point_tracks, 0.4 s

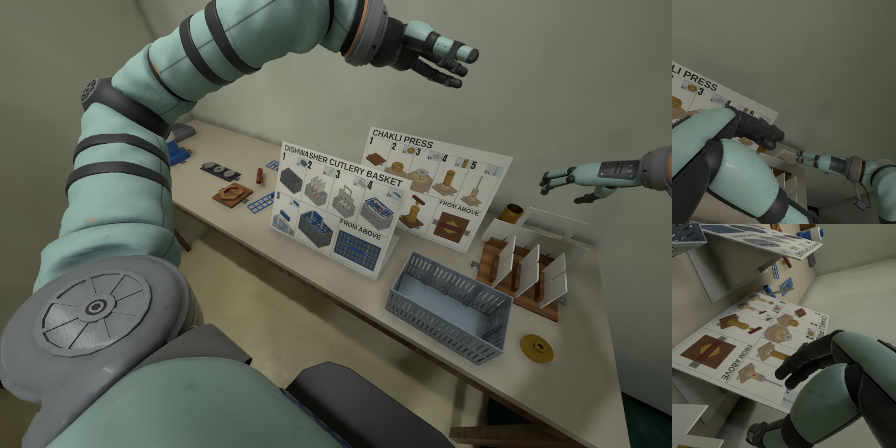R 468 -61 462, 23 28 93, -85 -42 33, 45, tips 13 10 105, 18 68 106, 3 68 105. L 157 -195 278, 87 46 -17, -36 36 -86, 81, tips 13 10 103, 18 -89 104, 3 -89 105. Base. Head 32 44. Camera 1440, -3 -68 -73
0: (617.3, 162.4, 0.350)
1: (581.0, 199.4, 0.451)
2: (543.8, 187.7, 0.472)
3: (0.013, 0.010, 0.105)
4: (0.018, 0.068, 0.106)
5: (0.003, 0.068, 0.105)
10: (374.5, 34.7, 0.298)
11: (467.6, 54.0, 0.235)
12: (456.9, 74.5, 0.321)
13: (0.013, 0.010, 0.103)
14: (0.018, -0.089, 0.104)
15: (0.003, -0.089, 0.105)
base: (0.000, 0.000, 0.000)
head: (0.558, 0.769)

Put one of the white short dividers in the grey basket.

0: (571.0, 207.2, 0.420)
1: (545.3, 229.3, 0.524)
2: (520.5, 220.2, 0.541)
3: (0.013, 0.017, 0.105)
4: (0.018, 0.061, 0.105)
5: (0.004, 0.060, 0.105)
10: (374.2, 34.7, 0.298)
11: (467.2, 54.0, 0.235)
12: (456.7, 74.5, 0.321)
